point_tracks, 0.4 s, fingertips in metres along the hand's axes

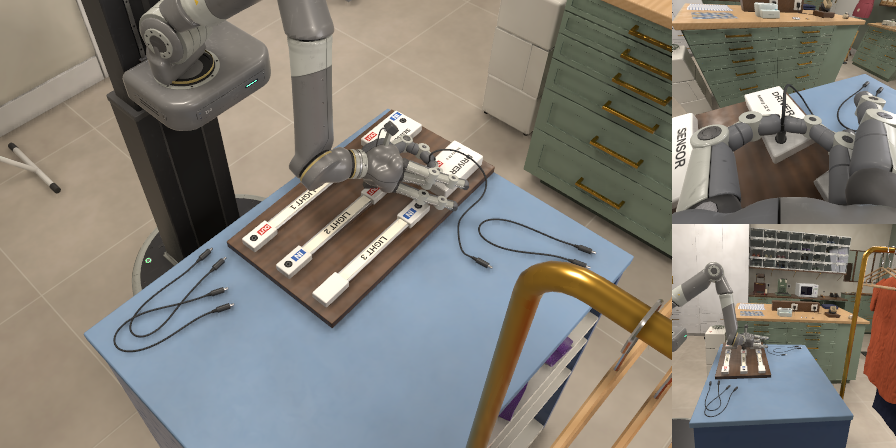R 213 -131 1453, 92 -5 39, 30 72 -62, 0, tips 0 -15 155, 30 99 175, 0 7 157, -30 99 175. Base. Camera 1988, -3 -63 -77
0: (384.8, 162.7, 1.406)
1: (432.9, 158.9, 1.459)
2: (436.5, 165.1, 1.447)
3 thumb: (0.000, -0.015, 0.155)
4 index: (0.030, 0.099, 0.175)
5 middle: (0.000, 0.007, 0.157)
6 ring: (-0.030, 0.099, 0.175)
base: (0.000, 0.000, 0.000)

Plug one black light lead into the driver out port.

0: (384.8, 163.0, 1.407)
1: (433.0, 158.9, 1.459)
2: (436.7, 165.1, 1.447)
3 thumb: (0.000, -0.008, 0.152)
4 index: (0.030, 0.111, 0.168)
5 middle: (0.000, -0.004, 0.150)
6 ring: (-0.030, 0.111, 0.168)
